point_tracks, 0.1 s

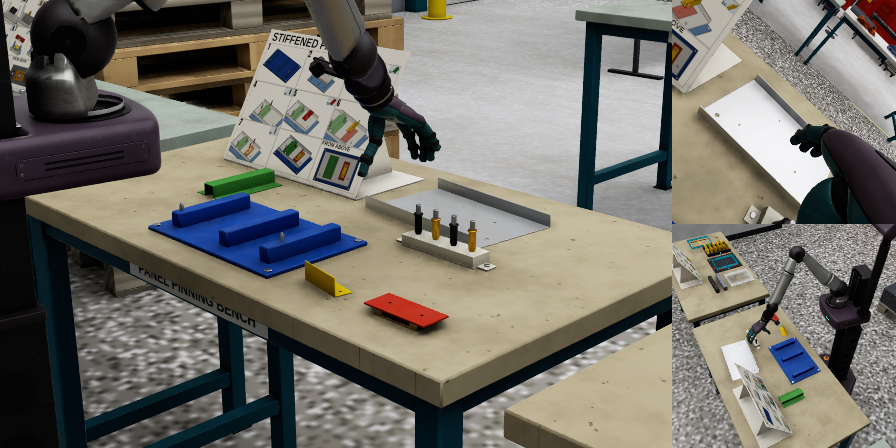R 93 -99 1889, 0 95 32, 68 -23 69, 96, tips 15 -24 116, 21 118 117, 4 119 118, -12 119 114, -28 115 94. Camera 653, -2 -95 -32
0: (391.1, 94.5, 1.851)
1: (367.4, 171.5, 1.849)
2: (412.0, 157.9, 1.929)
3: (0.015, -0.024, 0.116)
4: (0.021, 0.118, 0.117)
5: (0.004, 0.119, 0.118)
6: (-0.012, 0.119, 0.114)
7: (-0.028, 0.115, 0.094)

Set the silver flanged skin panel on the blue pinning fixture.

0: (416.9, 95.3, 1.895)
1: (393.0, 170.4, 1.895)
2: (437.8, 157.1, 1.972)
3: (0.015, -0.025, 0.116)
5: (0.004, 0.118, 0.118)
6: (-0.013, 0.120, 0.114)
